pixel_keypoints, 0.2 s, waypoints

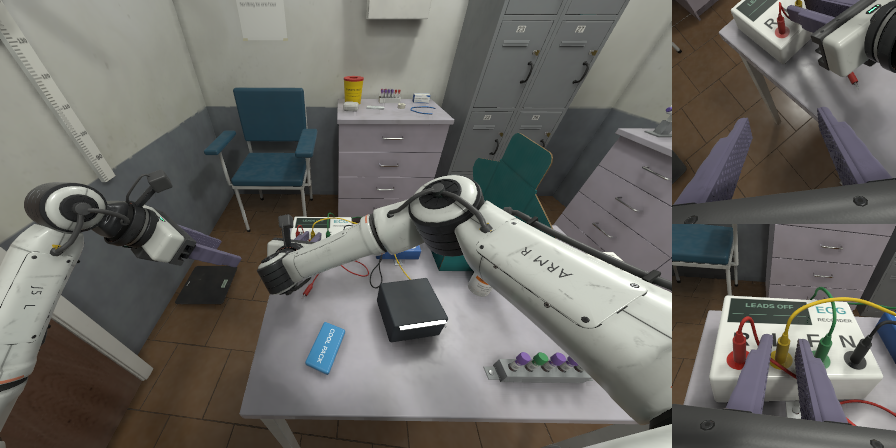R -67 36 698, 15 -21 97, 99 11 -13, 24. L -248 62 539, 38 33 87, 77 41 -49, 70. Base. Camera 559, 0 -76 -65

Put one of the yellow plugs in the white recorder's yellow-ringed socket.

R463537475467516480483519479 L336518500 B500500500
